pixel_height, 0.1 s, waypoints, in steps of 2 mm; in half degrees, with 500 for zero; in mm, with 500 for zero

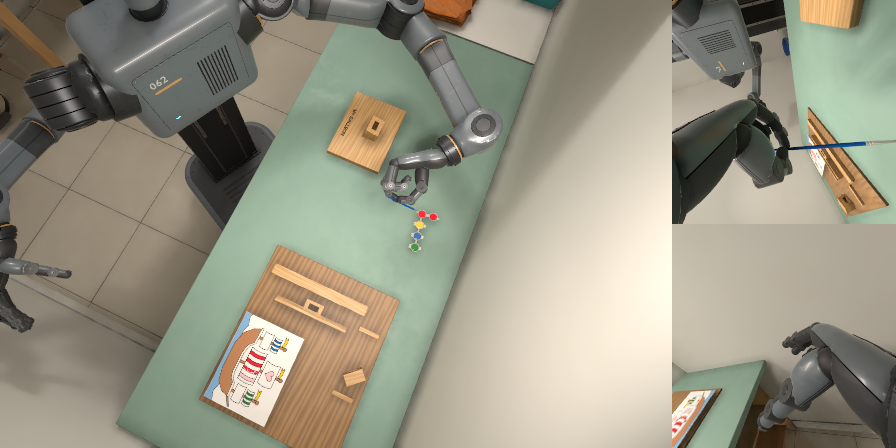R -574 743 43, 74 49 -46, -53 1 -85, 96, tips 17 -13 122, 29 106 123, 6 107 125, -18 107 121. L 135 738 246, -34 42 -84, 92 -4 -39, 0, tips 17 -38 107, 24 -50 109, 6 -44 69, -13 -41 61. Camera 1654, 1 97 26, 100 -1 0

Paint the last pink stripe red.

R042298455 L396202453500499501501t501497499i500504497m500500500r500500500
